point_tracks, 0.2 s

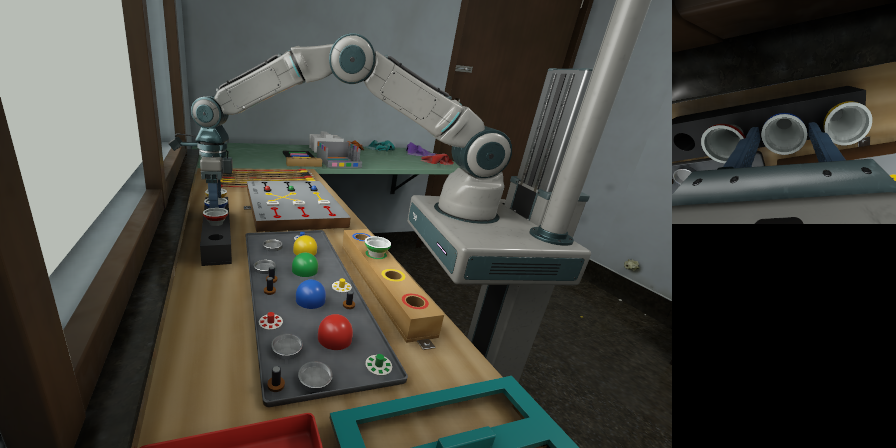R -316 -62 928, -8 92 39, -20 -40 90, 65. Camera 408, 8 -92 -39
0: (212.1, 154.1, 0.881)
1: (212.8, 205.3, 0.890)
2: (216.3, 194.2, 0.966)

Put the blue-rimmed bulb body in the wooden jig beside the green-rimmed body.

0: (212.1, 154.2, 0.881)
1: (213.1, 204.4, 0.895)
2: (216.0, 195.1, 0.960)
